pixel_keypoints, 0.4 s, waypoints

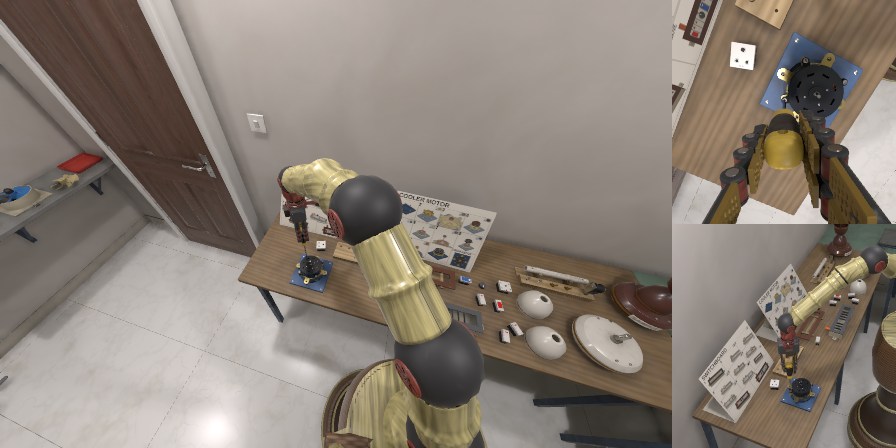R -136 40 907, 0 64 77, 22 75 -63, 31. Base. Camera 958, 0 -64 -77

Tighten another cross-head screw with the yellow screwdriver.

R462484503463510495468517512 B500500500
